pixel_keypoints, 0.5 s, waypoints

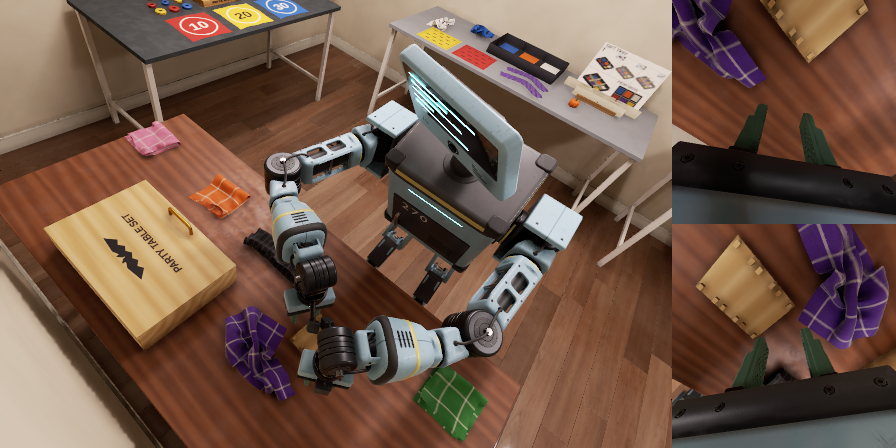R -81 233 915, -19 61 76, -93 13 -34, 40. L -40 360 820, -20 62 76, 97 25 5, 40. Base. Camera 1005, 19 -62 -76

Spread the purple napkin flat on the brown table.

R474602500 L491709500 B523454500
